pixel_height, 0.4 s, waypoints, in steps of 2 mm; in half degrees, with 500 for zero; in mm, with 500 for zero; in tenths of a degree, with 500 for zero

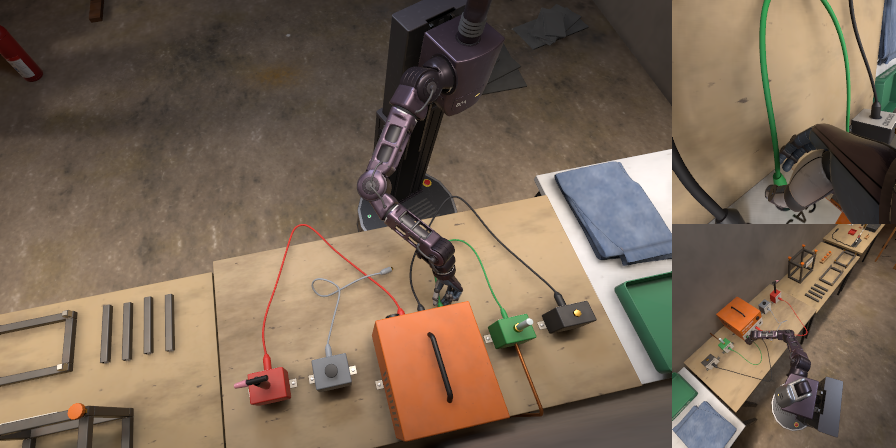R 280 1221 325, -28 67 -68, 83 52 17, 24, tips 13 21 105, 20 58 105, 6 57 105, -8 34 56, -18 33 50. Base. Camera 2123, -3 90 44, 100 3 0

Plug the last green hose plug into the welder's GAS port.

R439301451500500500491t500506499i500496500m500496500r500500500l500500500 B500500500
